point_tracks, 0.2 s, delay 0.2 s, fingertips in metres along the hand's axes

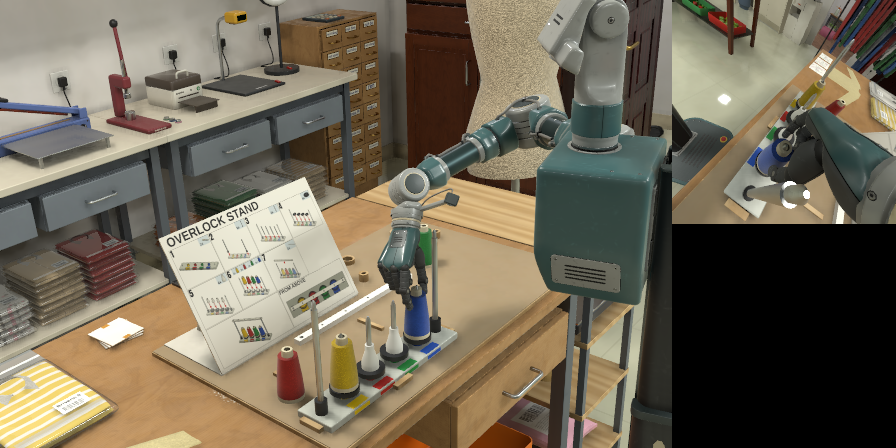R 161 145 1644, 27 92 29, -51 39 -76, 32, tips 15 14 124, 16 79 125, 7 44 69, -10 41 62, -22 40 55. Base. Camera 941, -6 -91 -40
0: (400.1, 240.7, 1.609)
1: (420.6, 289.3, 1.664)
2: (409.2, 301.3, 1.624)
3 thumb: (0.015, 0.014, 0.124)
4 index: (0.016, 0.079, 0.125)
5 middle: (0.007, 0.044, 0.069)
6 ring: (-0.010, 0.041, 0.062)
7 little: (-0.022, 0.040, 0.055)
base: (0.000, 0.000, 0.000)

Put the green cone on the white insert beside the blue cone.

0: (398.5, 234.1, 1.606)
1: (419.1, 282.9, 1.661)
2: (407.6, 294.8, 1.621)
5 middle: (0.007, 0.043, 0.074)
6 ring: (-0.010, 0.041, 0.065)
7 little: (-0.022, 0.040, 0.058)
